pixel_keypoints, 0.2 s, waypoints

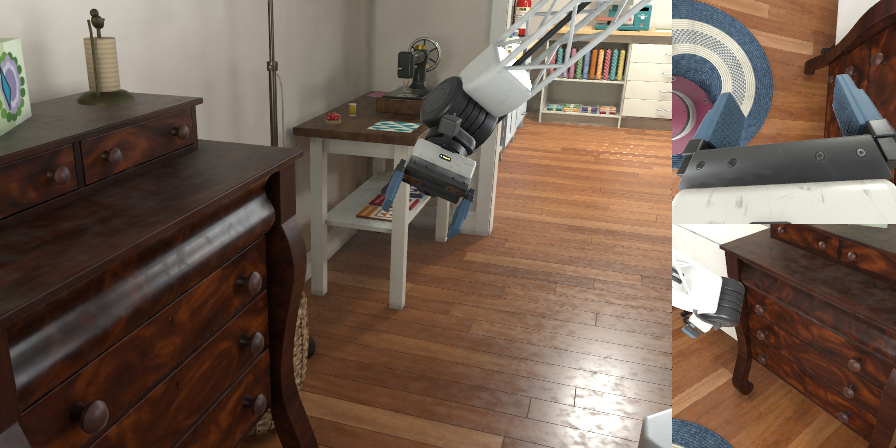R 128 -16 1011, -36 84 -41, -92 -39 1, 94. Camera 547, 0 -94 -34

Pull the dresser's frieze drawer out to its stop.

R608387500608497500562468500
